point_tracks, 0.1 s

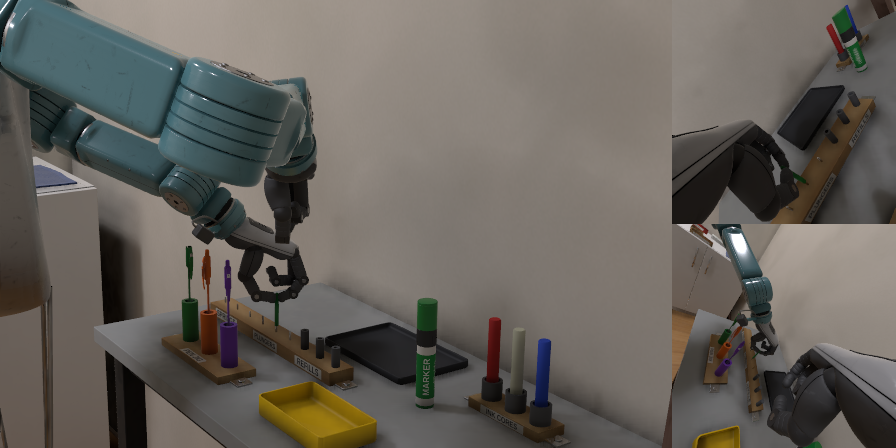R -59 19 1390, 1 93 36, 15 -36 92, 5, tips 17 32 106, 18 62 108, 6 43 74. L -85 117 1656, 9 95 28, -96 16 -23, 0, tips 18 -36 106, 20 -53 108, 7 -44 69. Base. Camera 1384, 1 -97 -26
0: (285.1, 145.9, 1.347)
1: (285.7, 242.3, 1.378)
2: (289.6, 234.7, 1.402)
3: (0.017, 0.032, 0.106)
4: (0.018, 0.062, 0.108)
5: (0.006, 0.043, 0.074)
10: (268.8, 224.8, 1.622)
11: (271.1, 303.4, 1.654)
12: (284.2, 301.1, 1.658)
13: (0.018, -0.036, 0.106)
14: (0.020, -0.053, 0.108)
15: (0.007, -0.044, 0.069)
base: (0.000, 0.000, 0.000)

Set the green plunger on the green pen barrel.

0: (285.1, 145.9, 1.347)
1: (285.6, 242.3, 1.378)
2: (289.6, 234.6, 1.402)
3: (0.017, 0.033, 0.107)
4: (0.018, 0.062, 0.107)
10: (266.7, 203.4, 1.613)
11: (269.0, 282.9, 1.645)
12: (282.2, 280.6, 1.649)
13: (0.019, -0.040, 0.104)
14: (0.020, -0.049, 0.106)
15: (0.007, -0.044, 0.066)
